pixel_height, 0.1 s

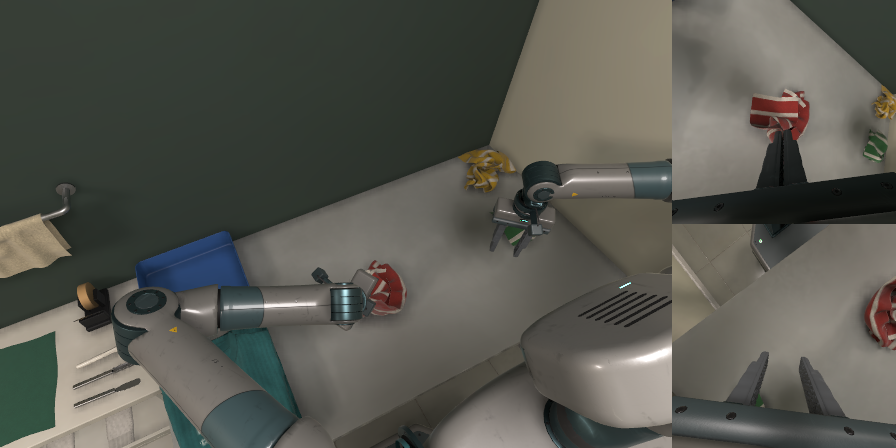R 417 909 602, -1 100 0, -95 -1 31, 49. L 38 923 477, 19 85 50, 51 -52 68, 2. Base. Camera 1119, -3 79 61, 100 4 0

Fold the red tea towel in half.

R503249211500498500500 L360314158504494495498 B500500500
